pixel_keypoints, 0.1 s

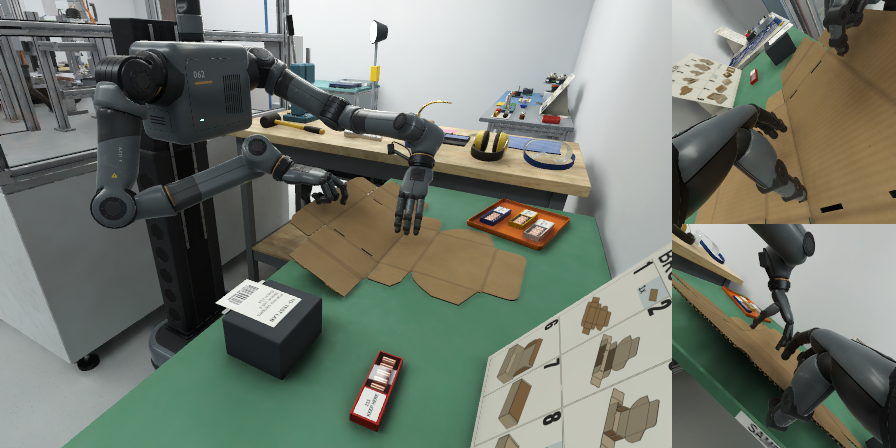R -17 -41 932, 39 86 33, 89 -26 -38, 39, tips 17 9 116, 27 84 117, 6 44 75, -13 40 67. L 179 -12 950, -2 90 45, 31 -42 85, 85, tips 17 4 124, 28 -97 125, 6 -98 125, -17 -98 122. Base. Camera 1275, 3 -90 -44

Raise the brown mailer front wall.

R473420513483488506499481502t500500500i500500500m500500500r500500500 L554427513555479516543506509t501509498i501491498m500491499r499491499 B500500500
